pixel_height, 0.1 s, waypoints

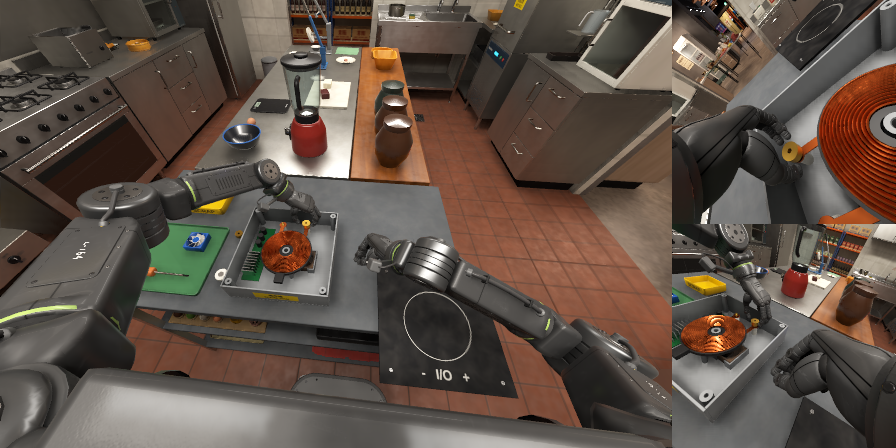R 58 474 265, -44 90 -2, -6 -1 100, 0, tips 13 36 102, 20 42 105, 4 41 105, -8 35 51, -18 34 46. L -97 557 450, -2 100 0, -100 -2 4, 36, tips 13 -15 104, 20 -63 105, 5 -64 105, -8 -34 55, -18 -33 50. Base. Head 6 52. Camera 626, 0 78 62, 100 0 0

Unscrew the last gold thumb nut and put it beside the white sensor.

R359259152t501501499i500498499m500500499r500500500l501499500 L305223061500521499499t501501500i500500500m500501500r500500500l500500499 B500500500
